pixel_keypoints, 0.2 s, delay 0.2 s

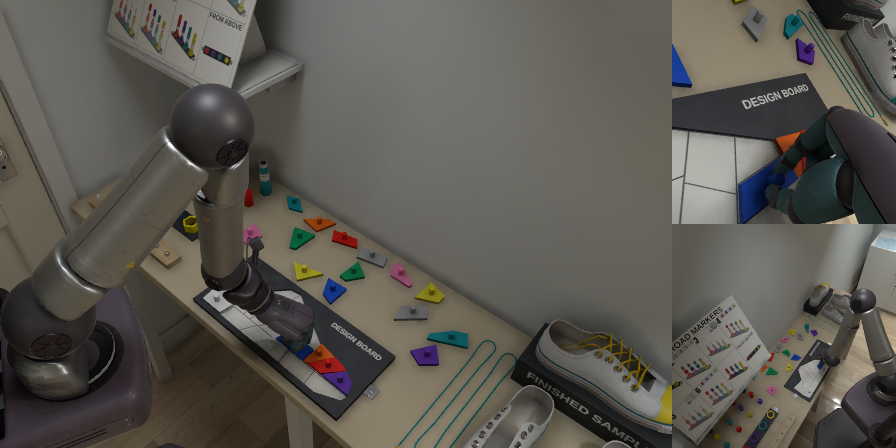R -79 227 1099, -1 73 69, 99 11 -10, 1, tips 15 34 124, 16 57 126, 6 44 65, -10 42 58, -21 41 53. Camera 955, 1 -72 -69

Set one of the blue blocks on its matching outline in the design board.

R457609493451666494466669494t500493500i499508500m500499503r500500502l500498502
